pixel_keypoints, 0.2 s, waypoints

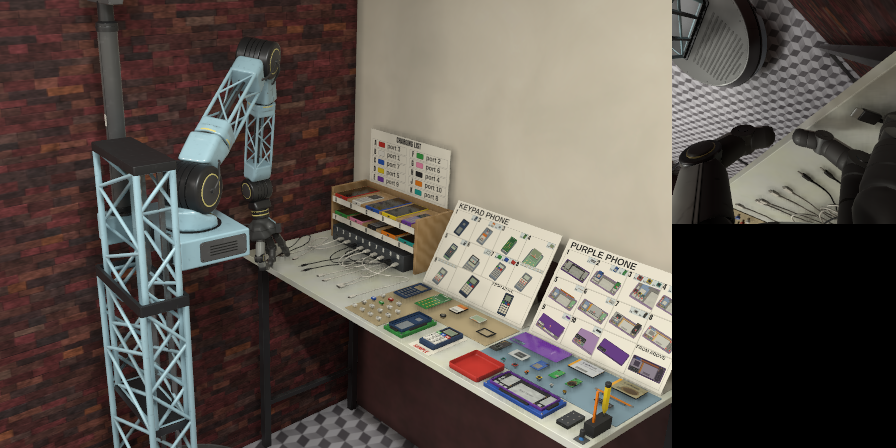R -232 149 2642, 13 97 21, 24 -23 94, 21, tips 0 -23 158, 30 125 157, 0 21 160, -30 125 157. Camera 1063, 1 -94 -34

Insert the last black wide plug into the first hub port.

R427507500430560500434555500t500499500i500500500m500500500r500501500
